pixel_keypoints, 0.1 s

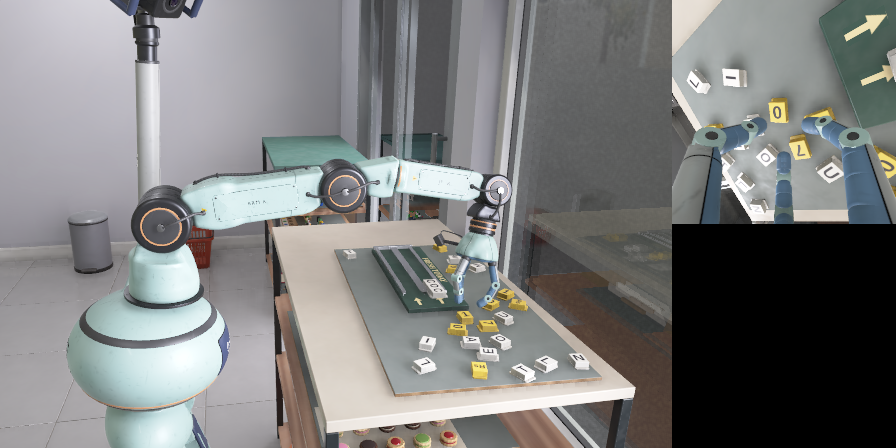R 299 168 1347, -21 98 5, 71 11 69, 46, tips 0 -31 147, 27 16 147, -27 15 147. Base. Camera 658, 1 -95 -31

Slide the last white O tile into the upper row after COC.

R652552458630628479652629464t500500500i500500500m500500500
